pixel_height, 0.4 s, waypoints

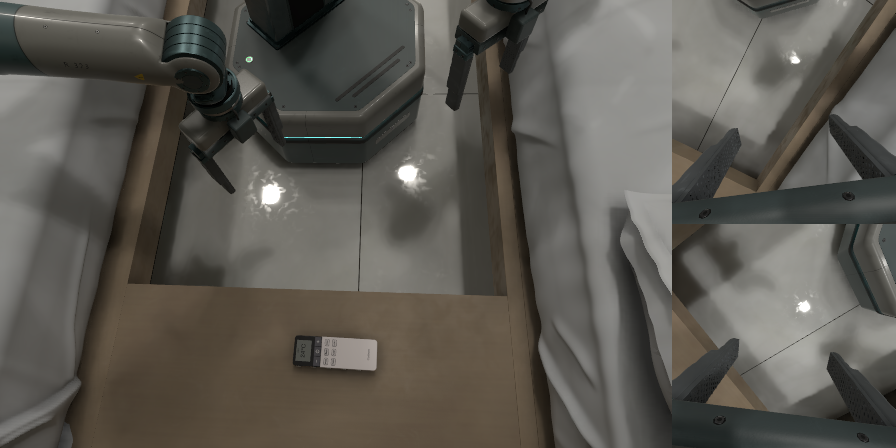R -191 670 378, 3 100 -1, 69 -2 73, 112. L 201 621 487, 1 100 -5, 80 3 59, 112. Camera 849, -6 93 36, 100 7 0

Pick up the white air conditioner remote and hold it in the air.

R258218149493475488489 L470097254482533496489
